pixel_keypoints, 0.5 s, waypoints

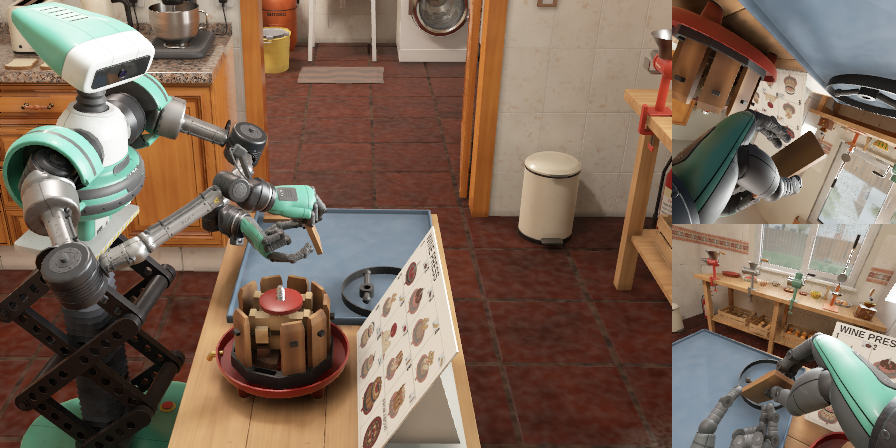R -59 -13 1733, 22 51 83, 96 -27 -9, 7, tips 15 33 124, 24 55 125, 7 55 125, -10 42 57, -22 42 51. L -69 28 1798, 97 -22 -6, -16 -83 54, 47, tips 15 -15 125, 24 -77 125, 7 -77 125, -10 -43 56, -22 -42 51. Base. Camera 1030, 0 -89 -46

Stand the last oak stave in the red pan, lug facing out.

R420439486431495483440492483t501515495i498491497m499493496r500500500l500500500 L398485538449468553451507552t500501500i500498500m500498500r500501506l501501506 B500500500
